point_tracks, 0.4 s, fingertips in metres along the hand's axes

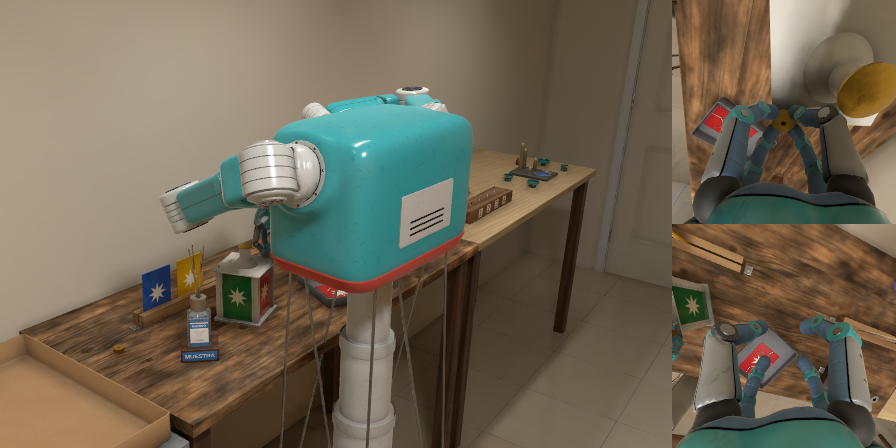R -108 -96 1946, -28 84 47, 85 -1 53, 50, tips 0 -32 123, 32 0 123, 0 32 123, -32 0 122. L -165 72 1790, -2 94 35, -85 16 -49, 20, tips 0 16 122, 16 0 122, 0 -17 123, -16 0 123. Base. Camera 829, 3 -94 -33
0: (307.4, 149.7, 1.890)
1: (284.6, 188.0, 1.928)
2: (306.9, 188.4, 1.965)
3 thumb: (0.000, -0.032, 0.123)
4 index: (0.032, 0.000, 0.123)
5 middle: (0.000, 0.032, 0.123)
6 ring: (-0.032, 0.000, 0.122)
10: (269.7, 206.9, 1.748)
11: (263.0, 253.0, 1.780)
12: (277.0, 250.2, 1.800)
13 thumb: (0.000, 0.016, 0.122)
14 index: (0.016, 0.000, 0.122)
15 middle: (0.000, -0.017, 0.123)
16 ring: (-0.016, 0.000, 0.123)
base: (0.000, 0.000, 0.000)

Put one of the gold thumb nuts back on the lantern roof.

10: (269.8, 208.0, 1.749)
11: (265.7, 253.6, 1.784)
12: (274.6, 251.8, 1.797)
13 thumb: (0.000, 0.006, 0.118)
14 index: (0.001, 0.002, 0.115)
15 middle: (0.001, -0.002, 0.115)
16 ring: (-0.001, 0.002, 0.115)
